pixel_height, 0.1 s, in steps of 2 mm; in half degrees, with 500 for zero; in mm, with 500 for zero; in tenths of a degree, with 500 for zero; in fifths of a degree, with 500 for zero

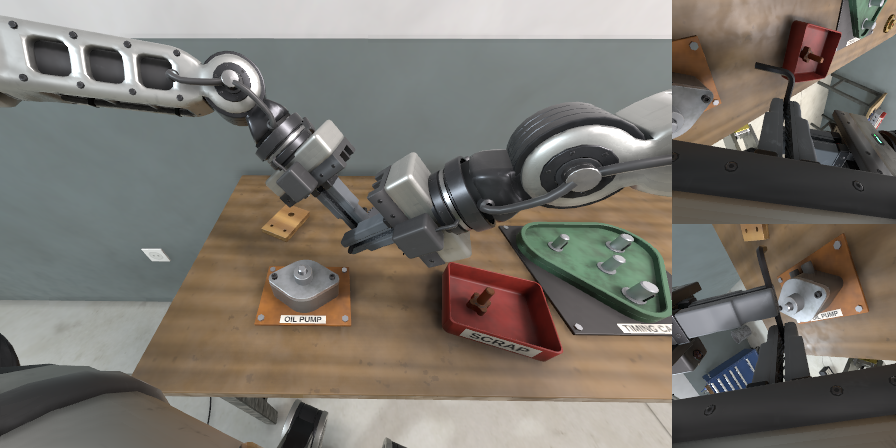R 24 228 203, -67 71 23, 67 71 -23, 4. L 29 222 241, 67 71 -23, 67 -71 -23, 5. Base. Head 19 44. Camera 1209, 0 70 72, 100 0 0

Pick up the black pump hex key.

R354240490500501500496 L355217494500500500496 B500500502
